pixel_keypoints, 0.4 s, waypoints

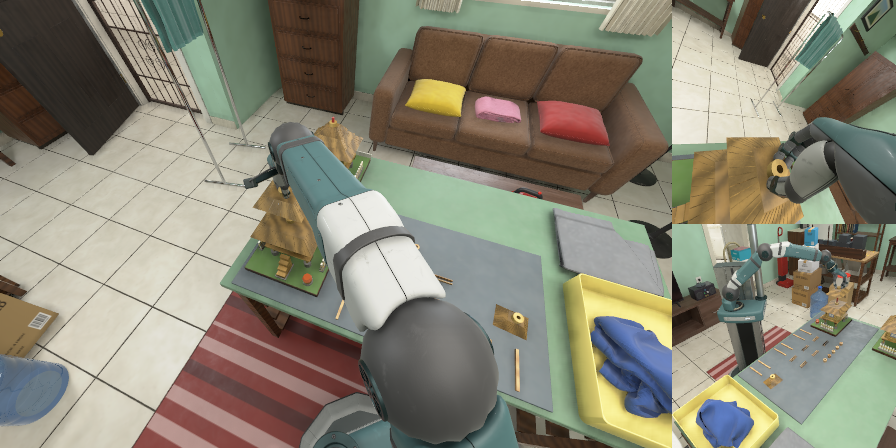R -132 -88 656, -2 59 81, -38 -75 54, 20, tips 15 29 124, 24 64 125, 6 64 125. Base. Head 72 54. Camera 803, 0 -58 -81

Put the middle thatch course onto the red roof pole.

R439393509448455514446445501t501515496i499491497m500493497 B500500500 E498500
